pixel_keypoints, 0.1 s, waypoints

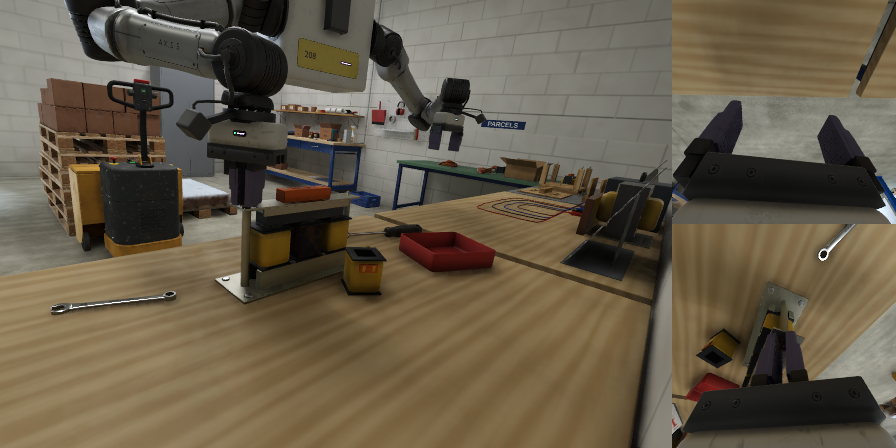R -128 -41 483, -10 96 27, -97 -15 17, 9. L 357 -255 1109, -10 96 27, -81 8 -58, 94. Base. Camera 252, 10 -96 -27

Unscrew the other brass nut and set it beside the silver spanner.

R414326500418456517405456483 L613327500 B500500500
